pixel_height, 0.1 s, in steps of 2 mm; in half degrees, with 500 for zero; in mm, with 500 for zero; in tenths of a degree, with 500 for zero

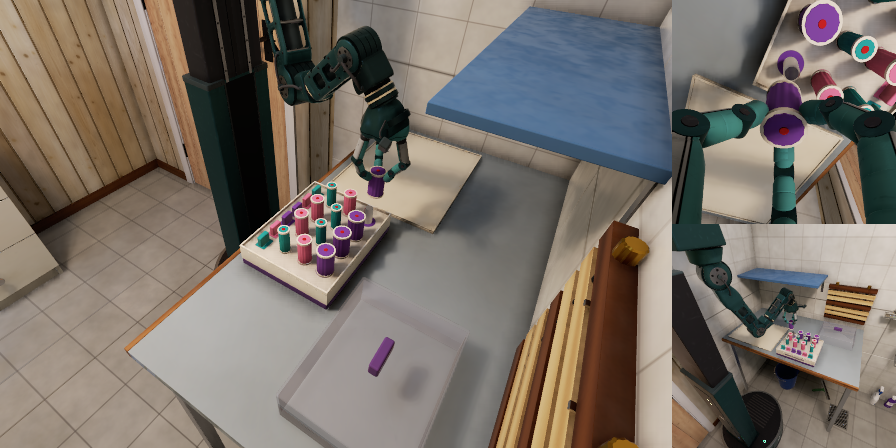R 106 448 643, 0 100 0, -81 0 59, 29, tips 0 -23 151, 20 11 151, -20 11 151. Base. Camera 1468, 3 68 73, 100 -4 0

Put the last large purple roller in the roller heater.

R372180503499503501485t500513494i484489491m516489491
